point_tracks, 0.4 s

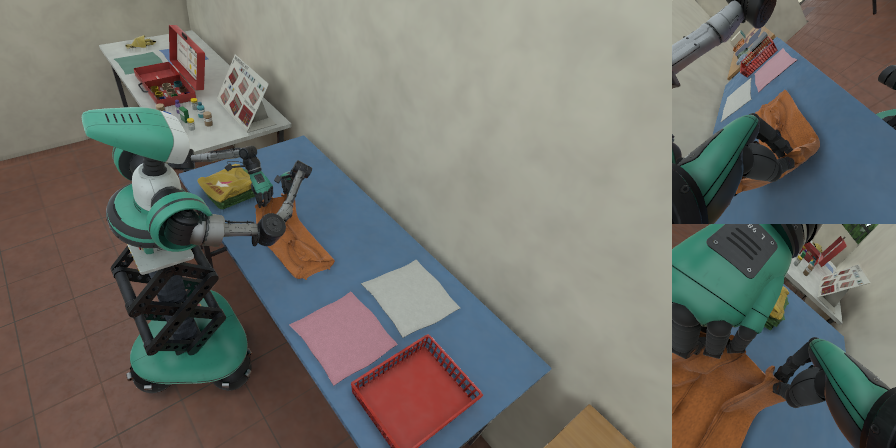R -214 -136 1909, -6 72 69, -54 -60 59, 1, tips 16 35 125, 22 51 126, 9 52 126, -13 47 122, -28 49 109. L -325 -88 1848, -5 74 67, -59 -57 57, 1, tips 15 -37 125, 22 -54 126, 5 -54 126, -13 -48 122, -27 -49 110. Base. Camera 1395, 7 -71 -70
0: (286.1, 170.5, 1.826)
1: (287.8, 193.6, 1.903)
2: (285.6, 191.0, 1.915)
3: (0.016, 0.035, 0.125)
4: (0.022, 0.051, 0.126)
5: (0.009, 0.052, 0.126)
6: (-0.013, 0.047, 0.122)
7: (-0.028, 0.049, 0.109)
10: (257.4, 180.0, 1.768)
11: (258.1, 201.2, 1.855)
12: (260.5, 203.9, 1.842)
13: (0.015, -0.037, 0.125)
14: (0.022, -0.054, 0.126)
15: (0.005, -0.054, 0.126)
16: (-0.013, -0.048, 0.122)
17: (-0.027, -0.049, 0.110)
base: (0.000, 0.000, 0.000)

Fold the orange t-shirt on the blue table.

0: (292.2, 172.2, 1.780)
1: (293.5, 195.8, 1.857)
2: (291.3, 193.2, 1.868)
3: (0.021, 0.077, 0.102)
4: (0.018, 0.027, 0.114)
5: (0.005, 0.039, 0.119)
10: (262.9, 181.8, 1.721)
11: (263.4, 203.6, 1.808)
12: (265.8, 206.2, 1.796)
13: (0.021, -0.078, 0.102)
14: (0.019, -0.030, 0.114)
15: (0.005, -0.042, 0.120)
16: (-0.013, -0.047, 0.122)
